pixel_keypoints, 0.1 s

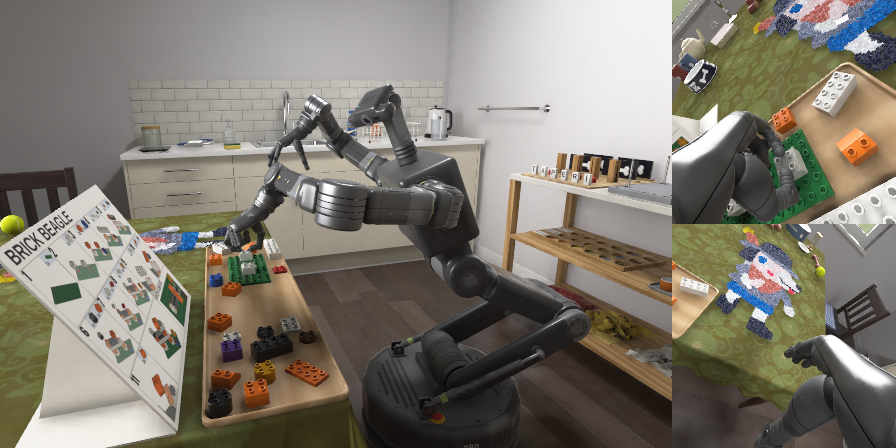R -158 -192 1431, 2 96 27, -99 5 -12, 96, tips 15 -12 123, 21 106 124, 4 106 125, -13 107 122, -28 104 102. L -242 79 1121, 2 96 27, 97 -8 24, 8, tips 17 -30 107, 18 -62 108, 6 -45 63, -10 -42 56, -22 -42 51. Base. Camera 403, -2 -96 -27

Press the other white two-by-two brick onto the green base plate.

R451361500470414500436416500 L406480502412545501405545502t501493496i502510495m500500500r500500500l501500500 B500500500
